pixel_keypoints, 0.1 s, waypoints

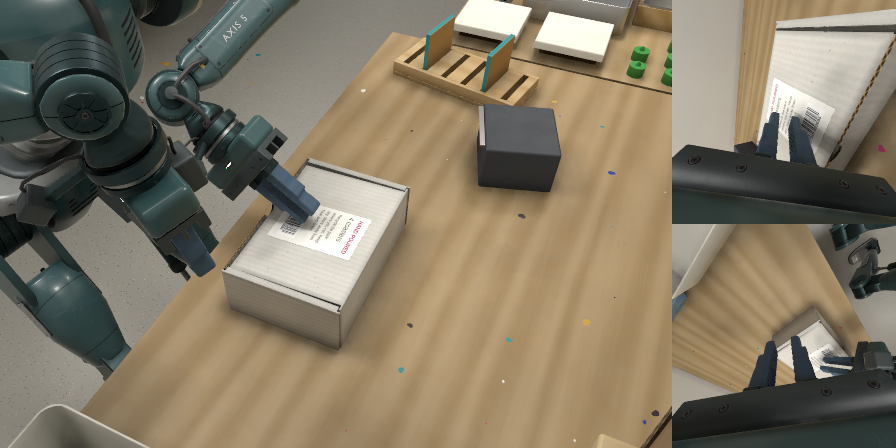R -138 29 616, 22 61 76, -59 -53 61, 20. L -40 -20 803, 75 64 17, -52 41 76, 14. Base. Camera 660, 0 -70 -71

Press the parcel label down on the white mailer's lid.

R302418499 L415403504481503504495487504 B500500500
